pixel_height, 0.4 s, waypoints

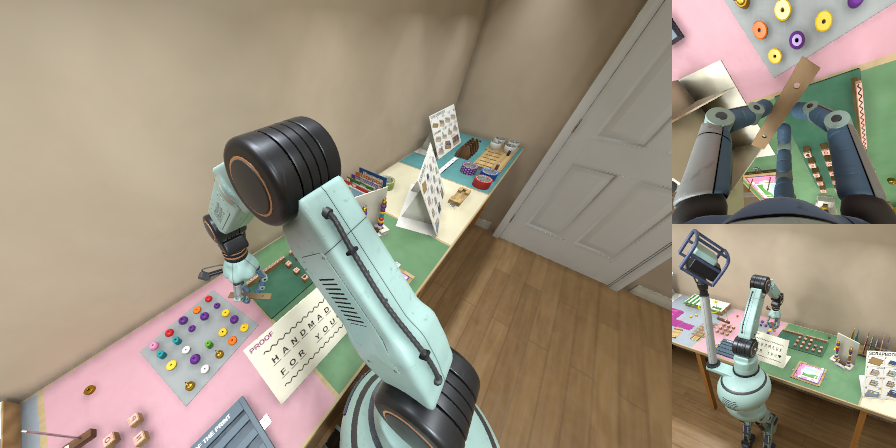R -260 609 363, 2 99 -14, 8 13 99, 24, tips 0 -23 147, 14 9 147, -17 10 146. Base. Camera 741, 0 67 74, 100 0 0

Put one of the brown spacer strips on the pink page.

R290267130508526503485t500503499i499498499m501499500
